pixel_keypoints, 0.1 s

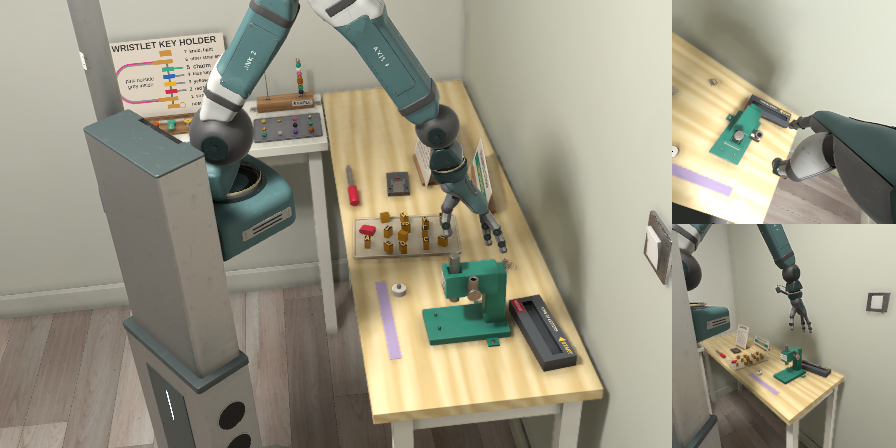R 215 16 1655, -32 75 58, 94 34 9, 76, tips 16 44 122, 23 122 116, 4 148 108. Base. Camera 1275, -7 -82 -57

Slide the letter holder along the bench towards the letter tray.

R639438500587498499638525500t500499501i500500500m500500501 B507500500
